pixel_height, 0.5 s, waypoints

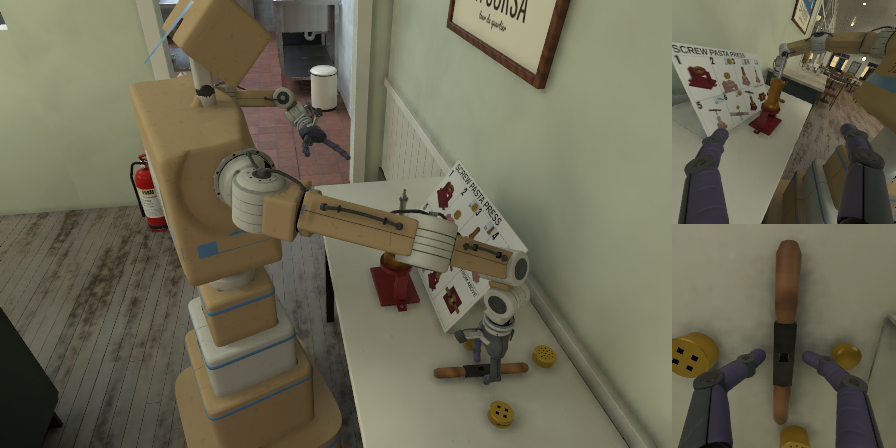R 339 864 597, 0 100 0, -8 0 100, 42, tips 0 -30 146, 0 29 147. L -25 630 1191, 44 18 -88, -82 -33 -48, 126, tips 0 75 146, 0 -74 147. Base. Camera 886, 0 60 80, 100 0 0

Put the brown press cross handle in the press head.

R481367020500500500501t500500500i500501499 L327154256500500500500 B500500500
